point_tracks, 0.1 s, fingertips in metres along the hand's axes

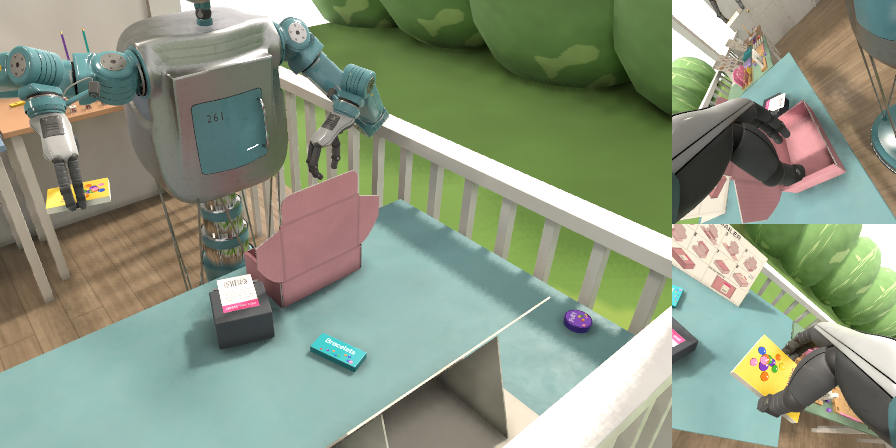R -463 -59 1004, 2 84 55, 38 50 -78, 70, tips 16 5 125, 21 90 126, 5 90 125. L -26 -136 1374, 2 83 55, 66 -42 62, 46, tips 15 -16 124, 21 -77 125, 4 -77 125. Base. Camera 1628, -2 -84 -55
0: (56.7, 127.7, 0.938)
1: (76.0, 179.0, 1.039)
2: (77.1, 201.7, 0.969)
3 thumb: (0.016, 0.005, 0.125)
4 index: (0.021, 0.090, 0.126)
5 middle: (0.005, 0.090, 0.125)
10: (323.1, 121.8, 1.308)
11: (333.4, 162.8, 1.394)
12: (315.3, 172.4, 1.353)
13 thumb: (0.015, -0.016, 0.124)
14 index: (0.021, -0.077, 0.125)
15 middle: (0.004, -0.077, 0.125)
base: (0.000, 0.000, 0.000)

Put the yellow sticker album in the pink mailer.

0: (78.9, 143.7, 0.967)
1: (92.4, 194.6, 1.059)
2: (101.3, 212.1, 1.005)
3 thumb: (0.016, 0.023, 0.123)
4 index: (0.021, 0.078, 0.126)
5 middle: (0.005, 0.084, 0.125)
10: (323.2, 121.9, 1.308)
11: (333.5, 162.8, 1.394)
12: (315.4, 172.5, 1.353)
13 thumb: (0.015, -0.017, 0.123)
15 middle: (0.004, -0.078, 0.125)
